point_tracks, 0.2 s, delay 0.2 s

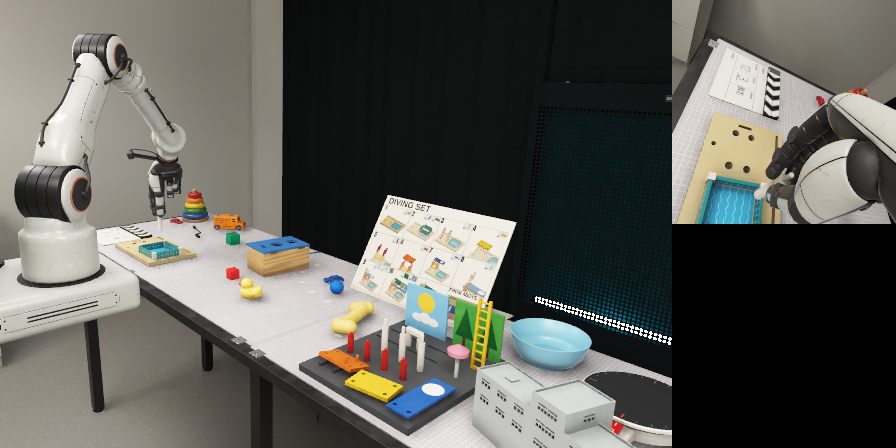R -592 -45 1832, -4 97 23, -41 -23 88, 3, tips 21 54 177, 34 78 178, 8 80 178, -14 59 83, -30 58 75. Base. Camera 587, 3 -97 -25
0: (157.0, 174.1, 1.804)
1: (158.8, 210.3, 1.822)
2: (157.9, 208.9, 1.842)
3: (0.021, 0.054, 0.177)
4: (0.034, 0.078, 0.178)
5: (0.008, 0.080, 0.178)
6: (-0.014, 0.059, 0.083)
7: (-0.030, 0.058, 0.075)
base: (0.000, 0.000, 0.000)

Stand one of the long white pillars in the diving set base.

0: (142.8, 171.1, 1.873)
1: (144.8, 205.9, 1.894)
2: (143.4, 204.7, 1.910)
3: (0.022, 0.060, 0.175)
4: (0.033, 0.075, 0.177)
5: (0.008, 0.077, 0.177)
7: (-0.030, 0.058, 0.076)
